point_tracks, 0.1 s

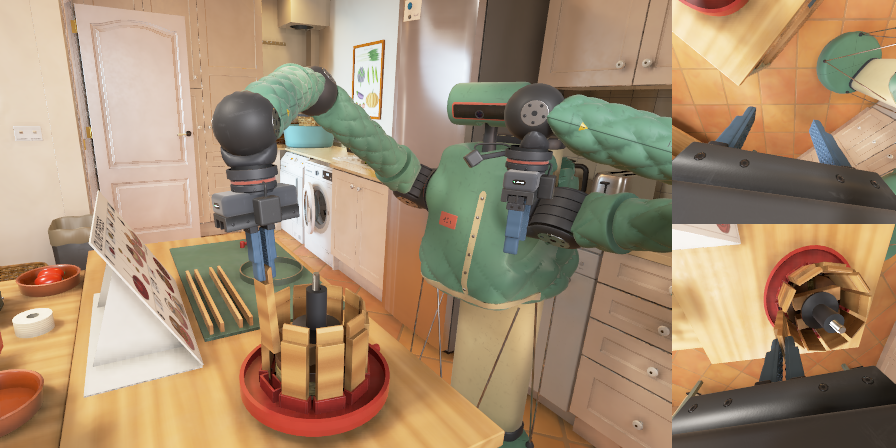R -105 68 605, 7 97 24, 81 -20 55, 6. L 306 26 704, -2 96 28, 53 -23 82, 76. Base. Camera 476, 2 -96 -28
0: (253.5, 188.5, 0.576)
1: (255.2, 271.7, 0.598)
2: (271.2, 267.1, 0.612)
10: (525.0, 168.2, 0.670)
11: (519.2, 231.5, 0.743)
12: (509.4, 246.0, 0.664)
base: (0.000, 0.000, 0.000)

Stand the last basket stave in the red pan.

0: (255.3, 218.1, 0.588)
1: (258.7, 298.0, 0.612)
2: (270.8, 294.1, 0.623)
10: (525.8, 168.4, 0.669)
11: (519.8, 231.8, 0.742)
12: (510.2, 246.3, 0.664)
